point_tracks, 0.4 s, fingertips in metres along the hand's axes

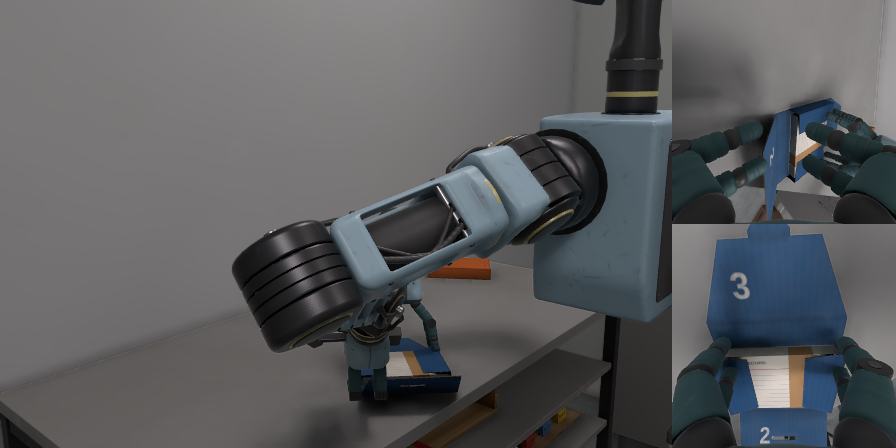R 118 223 1217, 1 100 8, 100 -1 4, 110, tips 19 -63 131, 19 63 131, -19 64 131, -19 -62 132. L 41 232 1032, -4 62 78, -7 -78 62, 36, tips 19 26 110, 19 -26 111, -19 -24 108, -19 26 111. Base. Camera 496, -1 -98 -20
0: (398.2, 278.8, 1.207)
1: (363.5, 343.3, 1.214)
2: (433.2, 341.8, 1.219)
3 thumb: (0.019, -0.063, 0.131)
4 index: (0.019, 0.063, 0.131)
5 middle: (-0.019, 0.064, 0.131)
6 ring: (-0.019, -0.062, 0.132)
10: (366.6, 332.2, 0.938)
11: (359.1, 353.4, 1.049)
12: (362.4, 386.3, 1.014)
13 thumb: (0.019, 0.026, 0.110)
14 index: (0.019, -0.026, 0.111)
15 middle: (-0.019, -0.024, 0.108)
16 ring: (-0.019, 0.026, 0.111)
base: (0.000, 0.000, 0.000)

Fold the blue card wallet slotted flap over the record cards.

0: (398.4, 283.4, 1.207)
1: (364.6, 348.2, 1.215)
2: (434.1, 345.7, 1.221)
5 middle: (-0.019, 0.062, 0.132)
6 ring: (-0.019, -0.055, 0.134)
10: (363.1, 323.7, 0.966)
11: (353.2, 342.7, 1.079)
12: (357.3, 374.7, 1.046)
14 index: (0.019, -0.027, 0.110)
15 middle: (-0.019, -0.027, 0.111)
